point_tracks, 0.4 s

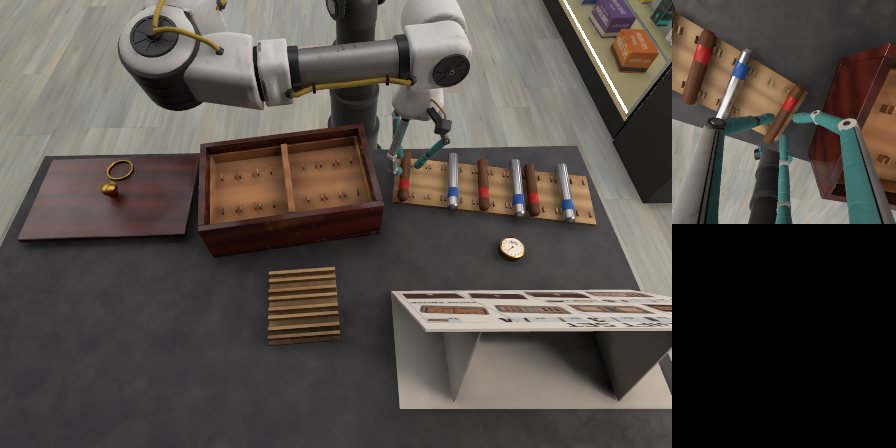R 139 -123 808, 2 53 85, -99 -12 10, 32, tips 0 -23 199, 19 11 199, -20 12 199. Base. Camera 1541, -2 -53 -85
0: (413.5, 116.4, 0.706)
1: (417.9, 163.0, 0.805)
2: (391.5, 160.2, 0.810)
3: (0.000, -0.023, 0.199)
4: (0.019, 0.011, 0.199)
5: (-0.020, 0.012, 0.199)
base: (0.000, 0.000, 0.000)

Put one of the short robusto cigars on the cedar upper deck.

0: (412.4, 118.9, 0.710)
1: (417.0, 165.0, 0.809)
2: (390.9, 162.3, 0.814)
4: (0.020, 0.011, 0.199)
5: (-0.019, 0.012, 0.199)
